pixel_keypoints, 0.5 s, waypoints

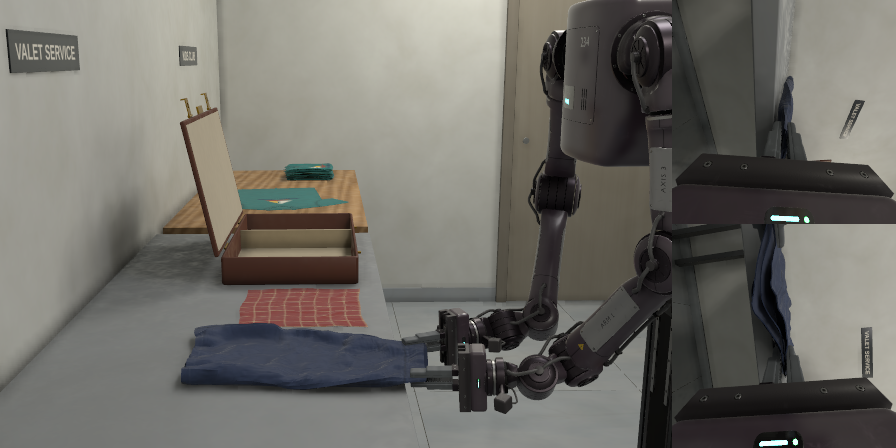R 145 240 1505, -96 11 -24, -6 -98 -21, 6. L 145 274 1354, -99 3 14, -6 -97 -21, 7. Base. Camera 571, 0 -98 -21

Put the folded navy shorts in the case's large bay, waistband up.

R591549470548613477542602478 L608596458549642478556655477
